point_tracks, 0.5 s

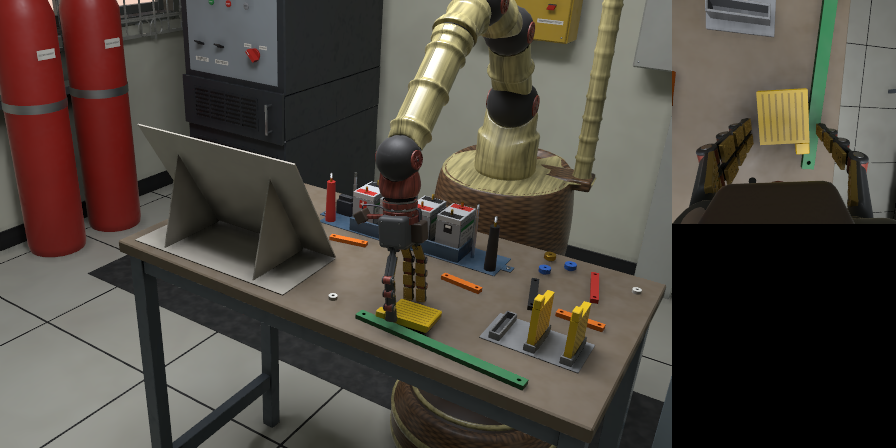R 127 151 1308, 5 97 25, -47 25 -84, 100. Base. Camera 713, 2 -91 -42
0: (400.4, 242.1, 1.277)
1: (414.5, 292.6, 1.359)
2: (389.3, 314.8, 1.257)
base: (0.000, 0.000, 0.000)

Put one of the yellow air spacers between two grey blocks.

0: (400.5, 246.8, 1.280)
1: (414.5, 297.0, 1.361)
2: (389.4, 319.4, 1.260)
